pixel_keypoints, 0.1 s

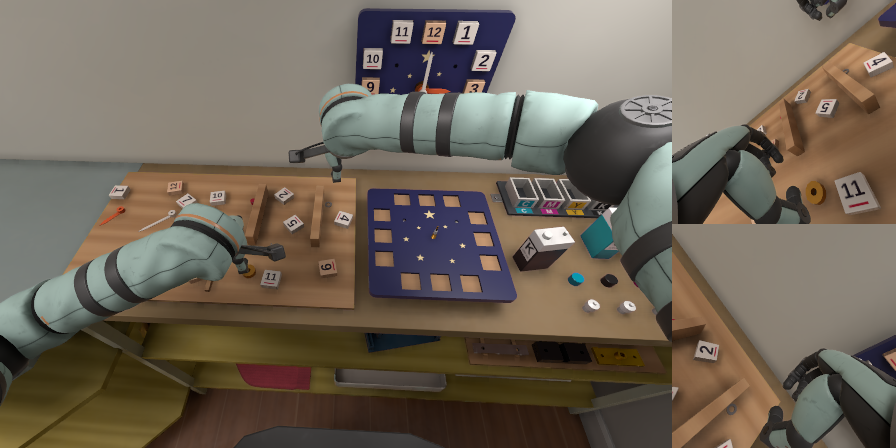R -4 -104 619, 1 61 79, -12 -79 61, 14, tips 14 21 90, 14 58 92, 5 37 63. L -163 52 559, 1 61 79, 26 76 -59, 20, tips 14 -17 90, 14 -62 91, 5 -37 62. Base. Head 3 44. Camera 542, -1 -61 -79

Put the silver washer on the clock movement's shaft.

R490368566491450554491430558t500499500i499500499m500500500 L387488517407567512405536516t500500500i500500500m500500500 B500500500 E500500
